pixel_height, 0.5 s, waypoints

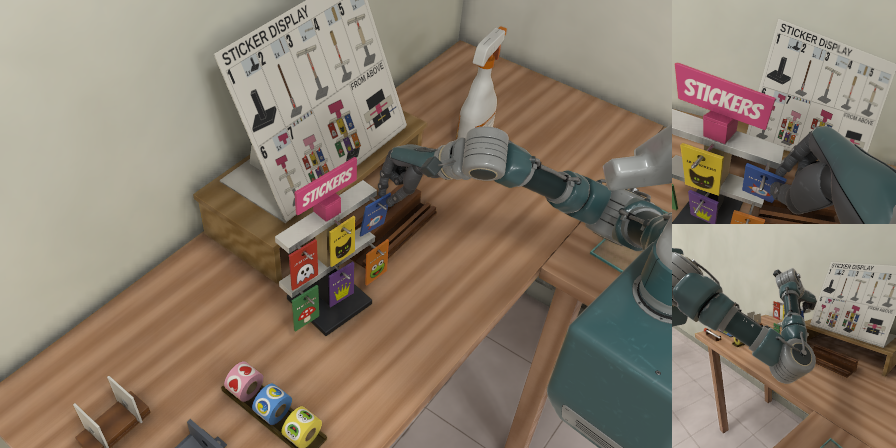R 89 948 992, -40 91 -5, -58 -21 79, 1, tips 15 34 125, 17 57 126, 6 43 69, -10 42 61, -22 41 55. Base. Camera 1209, 0 72 70, 100 1 0

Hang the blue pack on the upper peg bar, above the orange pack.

R387190269500500500504t500498499i499505500m500500504r500499505l501499505 B500500500
